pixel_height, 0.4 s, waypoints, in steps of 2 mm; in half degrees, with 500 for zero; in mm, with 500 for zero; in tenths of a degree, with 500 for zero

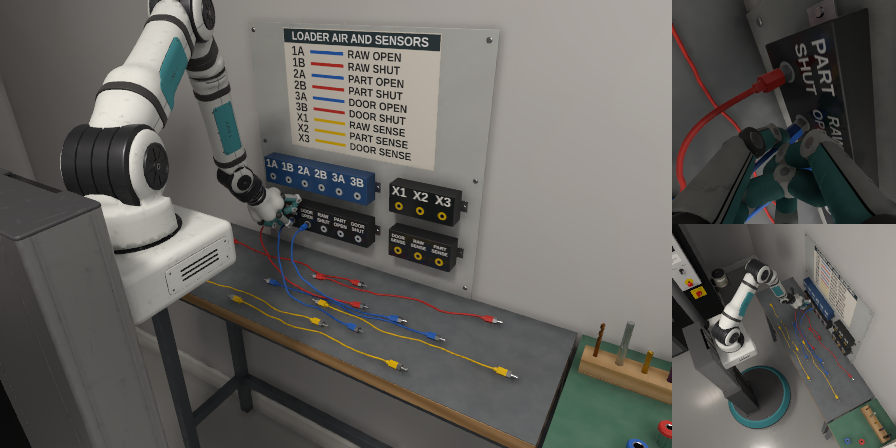R -172 643 1263, 35 77 53, 92 -20 -33, 14, tips 0 -5 145, -13 4 120, 15 22 108, -5 12 148, 20 7 92. Base. Camera 1646, -2 46 89, 100 4 0

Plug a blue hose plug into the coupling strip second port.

R284220502501501499515t500485504i499500498m500500500r487501500l500500501 B500500500
